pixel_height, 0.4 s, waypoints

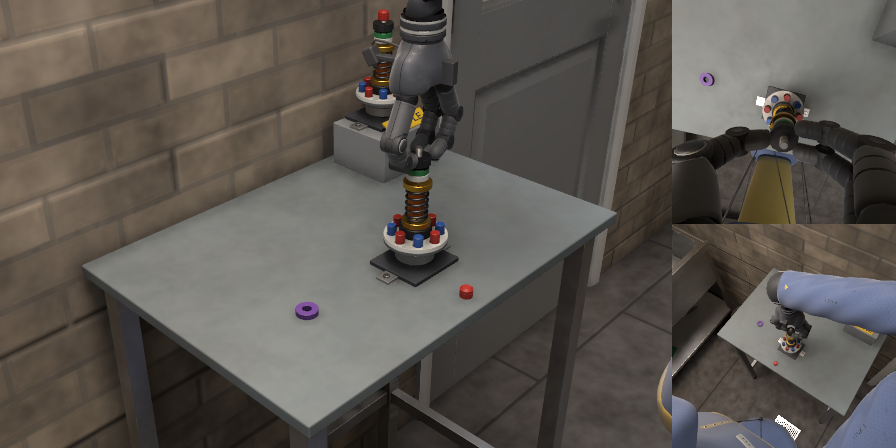R 110 517 1078, 1 100 1, 56 -1 83, 25, tips 0 -26 158, 15 21 160, -15 21 160. Camera 686, 0 50 87, 100 1 0

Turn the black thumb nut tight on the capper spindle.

R417160169501591501485t500510495i500490496m500490496
